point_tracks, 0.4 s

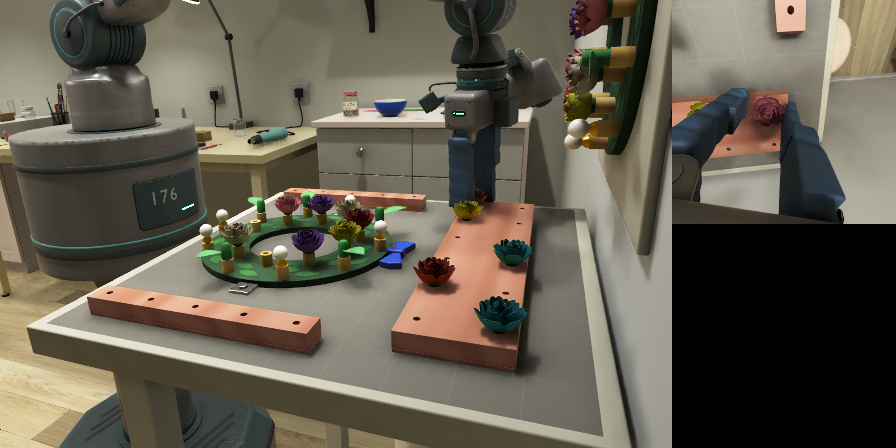R 207 -43 719, 11 92 37, 66 -34 67, 44. Camera 1024, -5 -95 -31
0: (480.6, 107.2, 0.676)
1: (469.8, 199.5, 0.698)
2: (491.0, 186.0, 0.741)

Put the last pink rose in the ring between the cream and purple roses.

0: (479.7, 108.2, 0.676)
1: (471.3, 198.9, 0.702)
2: (488.2, 188.2, 0.736)
